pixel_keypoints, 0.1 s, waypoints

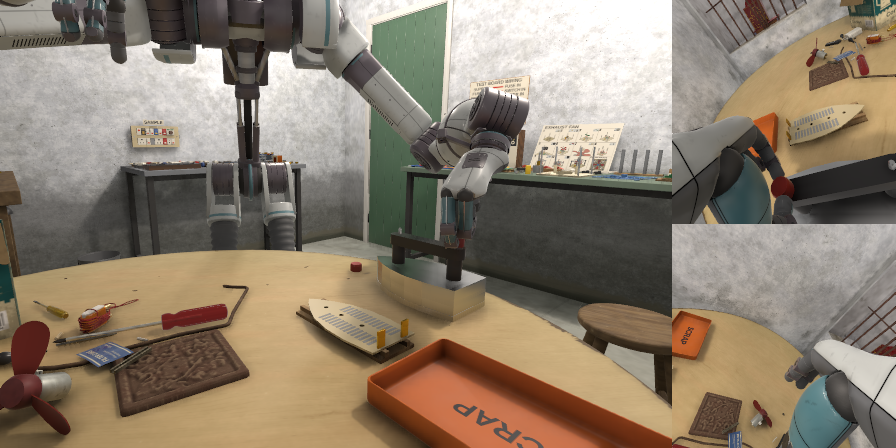R -310 -246 523, 0 98 21, 25 20 -95, 119, tips 21 -14 152, 30 130 154, 6 130 155. L 211 38 671, 0 97 23, 53 -19 83, 10, tips 24 -36 133, 26 -78 135, 9 -54 81. Base. Camera 291, 0 -98 -21

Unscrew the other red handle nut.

R257106499 L626427507619528501624534509t501496498i501506497m500499498 B500500500
